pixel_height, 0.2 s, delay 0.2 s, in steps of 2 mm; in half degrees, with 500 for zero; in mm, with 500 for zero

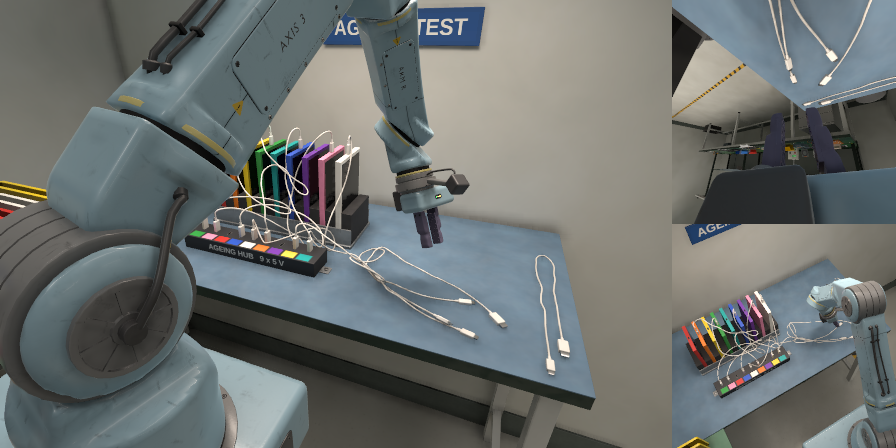R 158 322 575, 22 89 -39, 73 11 68, 23. Camera 1271, 0 45 89, 100 0 0

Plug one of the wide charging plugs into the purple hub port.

R459242463469514463501
